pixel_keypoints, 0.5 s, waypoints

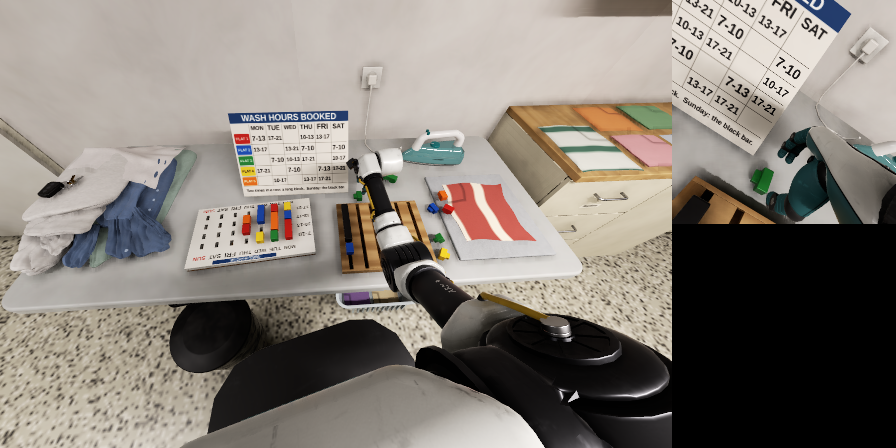R 100 -148 858, -12 59 80, -10 -81 58, 48, tips 15 14 124, 24 77 125, 6 76 125, -10 40 66, -21 39 59. Base. Head -17 52. Camera 1419, 1 -58 -81

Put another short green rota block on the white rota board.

R552406519530446498528431490t500503500i500501500m500501500r500500500l500500501 B500500500 E500499
